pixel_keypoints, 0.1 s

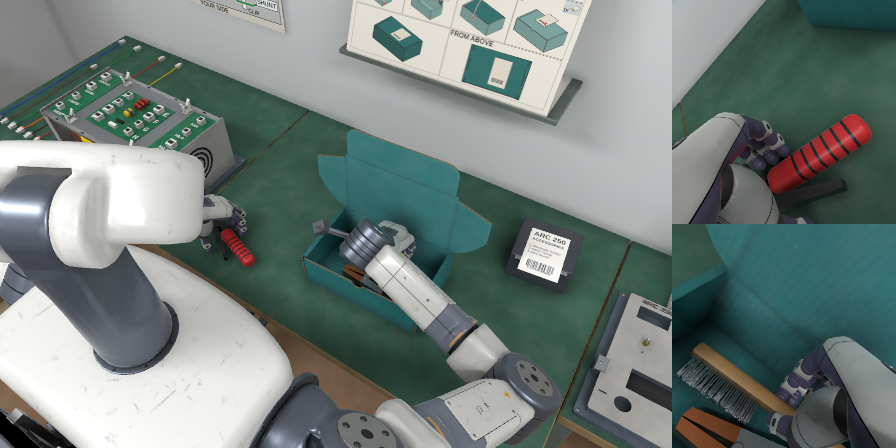R 101 74 1074, 8 61 79, 46 -73 51, 10, tips 15 34 124, 16 59 125, 4 60 123, -12 58 121, -28 58 110. L -250 31 1157, 7 63 77, -80 50 -33, 63, tips 15 -6 125, 21 -84 125, 4 -84 126, -12 -84 122, -27 -83 111. Base. Camera 913, -5 -64 -77

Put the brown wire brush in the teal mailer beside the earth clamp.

R547502504545559507549548502t502525490i503480491m500498499r500499500l500500500 L376466500375532501404506499t500498500i500505500m500505500r500505500l499497498 B500500500
